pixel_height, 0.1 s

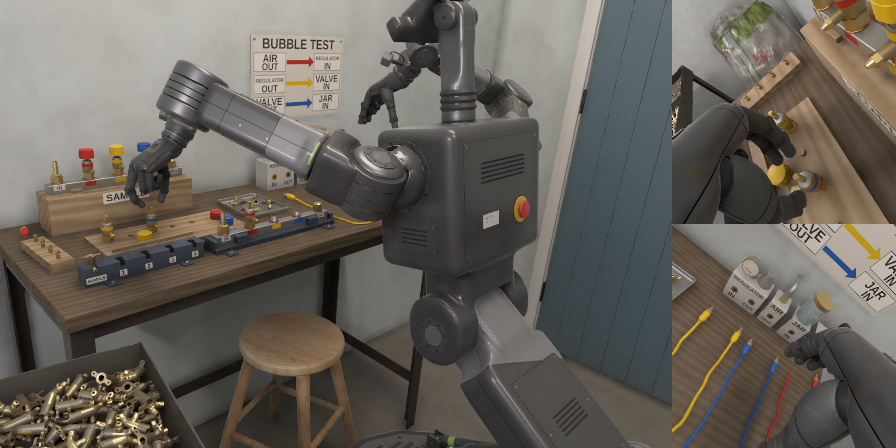R 126 244 1440, 0 100 0, -69 0 73, 96, tips 15 -12 123, 21 106 124, 4 106 125, -13 107 122, -28 104 102. L -389 395 1163, 1 100 0, 74 0 67, 33, tips 15 -23 124, 24 -70 125, 6 -71 125, -10 -40 66, -22 -39 59. Base. Camera 479, 2 35 94, 100 -6 0

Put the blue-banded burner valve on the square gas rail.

R377122235500500500500 L150206067499503501501t500500500i500500500m500499500r500500500l500500500 B500500500
